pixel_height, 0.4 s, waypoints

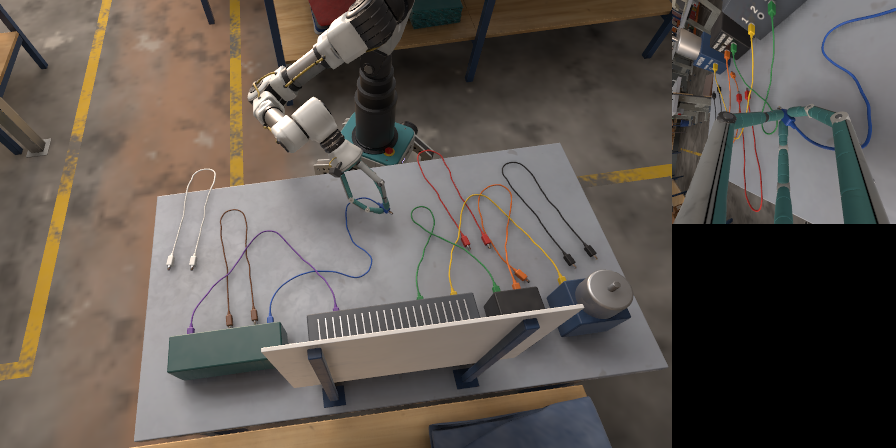R 71 969 589, 58 66 -48, -53 75 39, 8, tips 0 -7 197, 11 6 199, -11 5 199. Base. Camera 1039, -5 87 49, 100 6 0

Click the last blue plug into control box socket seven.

R373229069496540496502t500509497i474489488m527492489 B500500500
